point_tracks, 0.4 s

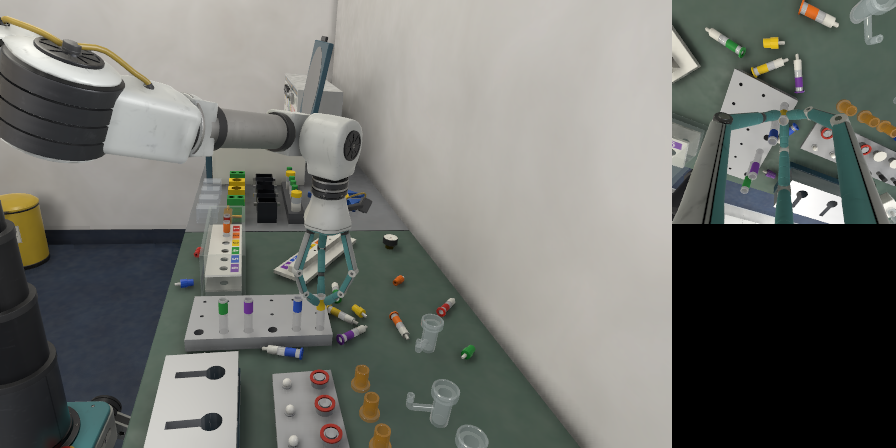R -26 135 799, -8 91 41, 11 41 -90, 9, tips 0 -12 197, 9 5 197, -9 6 198. Base. Camera 541, 8 -91 -40
0: (324.9, 238.2, 0.750)
1: (320.0, 292.5, 0.812)
2: (321.2, 301.5, 0.786)
3: (0.000, -0.012, 0.197)
4: (0.009, 0.005, 0.197)
5: (-0.009, 0.006, 0.198)
base: (0.000, 0.000, 0.000)

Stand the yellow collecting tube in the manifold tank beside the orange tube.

0: (327.4, 193.9, 0.719)
1: (321.8, 253.1, 0.784)
2: (323.8, 262.8, 0.752)
3: (0.000, 0.007, 0.190)
4: (-0.016, -0.009, 0.185)
5: (0.015, -0.011, 0.185)
